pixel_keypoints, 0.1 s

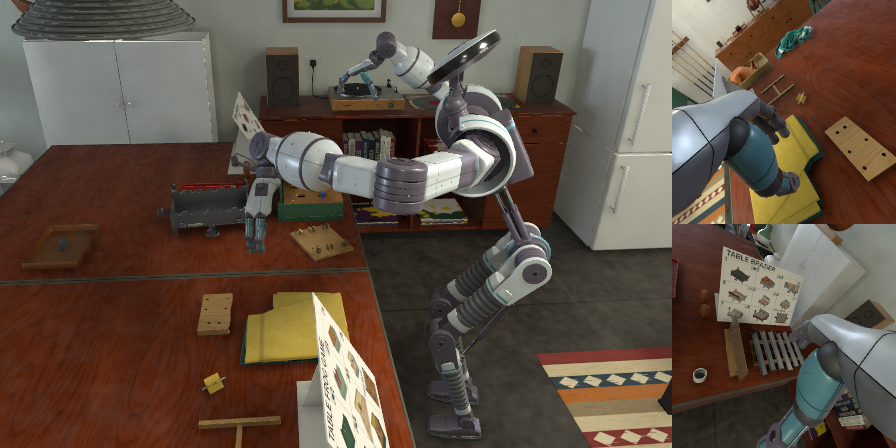R 93 -555 2470, -1 89 46, -83 -26 48, 119, tips 22 -30 142, 30 146 143, 6 147 144. L -210 44 1562, -1 88 47, 4 -47 88, 59, tips 21 -18 153, 34 -98 154, 9 -98 154. Base. Camera 1069, 1 -88 -47

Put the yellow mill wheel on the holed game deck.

R521266500534311500507304500t500500500i500500500m500501500 L410486466414534470413559463t500501500i500500500m500500500 B500500500
